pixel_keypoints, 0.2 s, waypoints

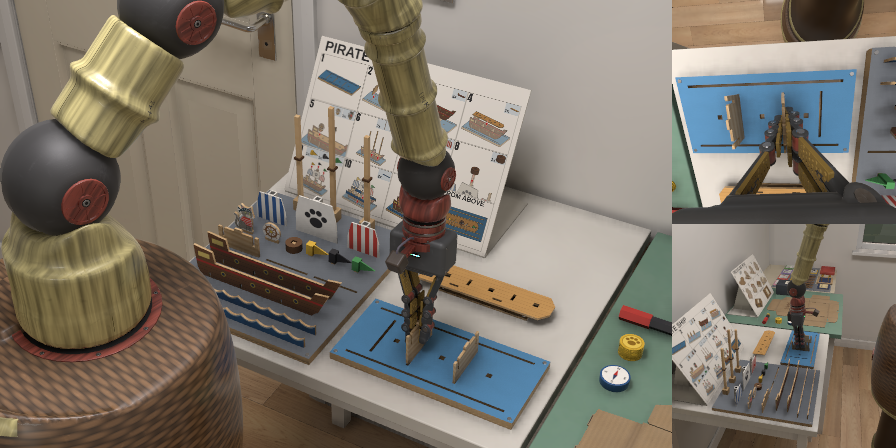R 131 165 1747, 0 87 49, -86 -25 44, 3. Base. Camera 1207, -2 -81 -59

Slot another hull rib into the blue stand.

R582568497587664502576658500 B500500500
